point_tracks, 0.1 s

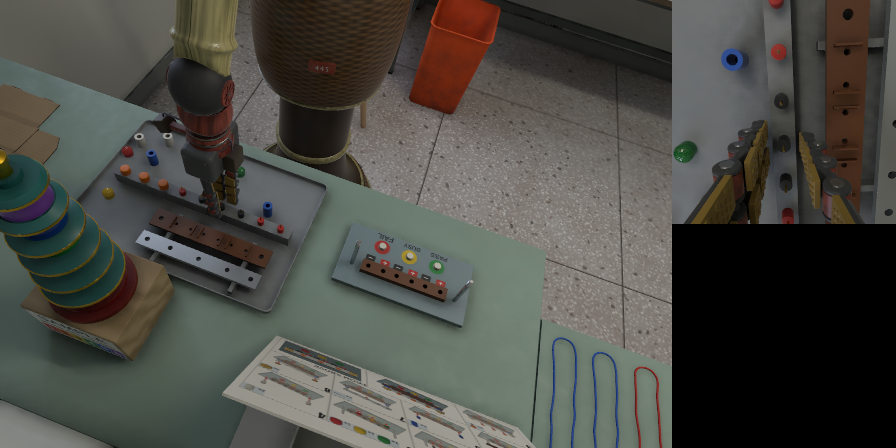R -213 -41 812, -13 51 85, -34 78 -52, 27. Base. Camera 743, 13 -52 -84
0: (212.6, 159.5, 0.710)
1: (225.6, 191.5, 0.824)
2: (213.4, 210.7, 0.800)
base: (0.000, 0.000, 0.000)

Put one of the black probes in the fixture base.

0: (212.7, 159.3, 0.710)
1: (222.2, 196.8, 0.817)
2: (217.0, 205.1, 0.807)
